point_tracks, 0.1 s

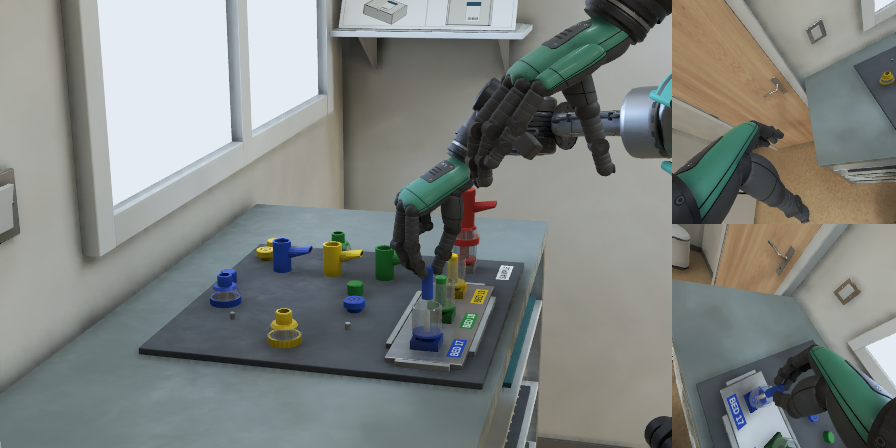R 118 52 1334, 0 96 29, -95 9 -30, 7, tips 15 36 125, 24 58 126, 7 58 126, -10 43 56, -22 42 51. L 187 -52 949, 2 96 28, 99 -5 10, 96, tips 15 12 123, 21 -106 124, 4 -106 125, -13 -107 122, -28 -104 102. Base. Camera 553, -2 -96 -28
0: (430.2, 172.9, 1.299)
1: (437.2, 263.0, 1.338)
2: (417.7, 265.1, 1.330)
3: (0.015, 0.036, 0.125)
4: (0.024, 0.058, 0.126)
5: (0.007, 0.058, 0.126)
6: (-0.010, 0.043, 0.056)
7: (-0.022, 0.042, 0.051)
10: (545.3, 31.6, 0.915)
11: (603.0, 162.2, 0.955)
12: (478.5, 168.5, 0.943)
13: (0.015, 0.012, 0.123)
14: (0.021, -0.106, 0.124)
15: (0.004, -0.106, 0.125)
16: (-0.013, -0.107, 0.122)
17: (-0.028, -0.104, 0.102)
base: (0.000, 0.000, 0.000)

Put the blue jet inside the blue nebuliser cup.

0: (431.1, 185.9, 1.303)
1: (435.1, 275.4, 1.342)
2: (420.6, 277.0, 1.336)
3: (0.014, 0.045, 0.122)
4: (0.023, 0.053, 0.123)
5: (0.006, 0.052, 0.123)
7: (-0.021, 0.041, 0.051)
10: (545.4, 31.5, 0.915)
11: (603.1, 162.1, 0.955)
12: (478.6, 168.4, 0.943)
